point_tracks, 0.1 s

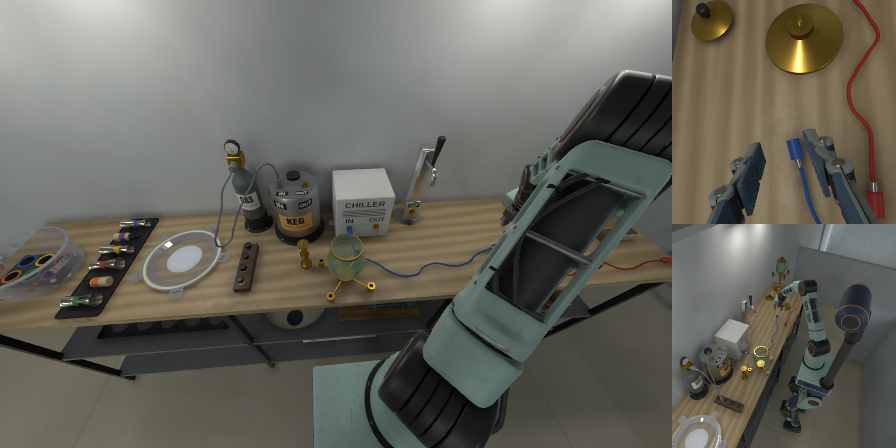R 591 13 759, 39 43 81, 35 75 -56, 45. Base. Head -5 47. Camera 685, 0 -68 -73
0: (521.5, 209.9, 0.661)
1: (504.1, 219.8, 0.777)
2: (519.2, 234.5, 0.740)
base: (0.000, 0.000, 0.000)
head: (-0.085, 0.821)

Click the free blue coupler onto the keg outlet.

0: (518.4, 211.8, 0.668)
1: (502.3, 221.4, 0.783)
2: (517.1, 236.1, 0.746)
